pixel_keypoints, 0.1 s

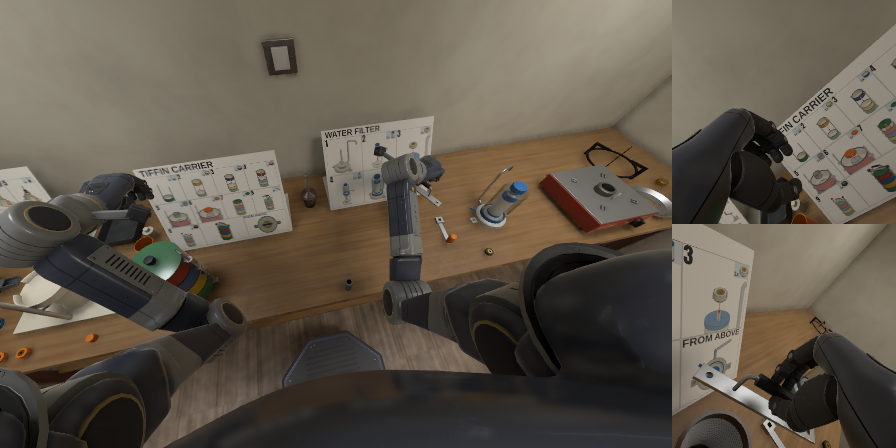R 280 -144 734, 26 33 91, 74 -67 4, 9, tips 15 33 124, 24 57 125, 7 58 125, -10 42 56, -22 42 51. L -440 -45 518, -17 25 95, 18 96 -22, 27, tips 15 -25 124, 21 -68 125, 4 -68 126, -12 -68 122, -27 -71 109. Base. Camera 744, 0 -54 -84

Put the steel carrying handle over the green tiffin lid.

R573393473569429479573423480t502519493i498490496m499490496r500501499l500500500 L268436500310482501310457499t500500500i500499501m500500500 B500500500
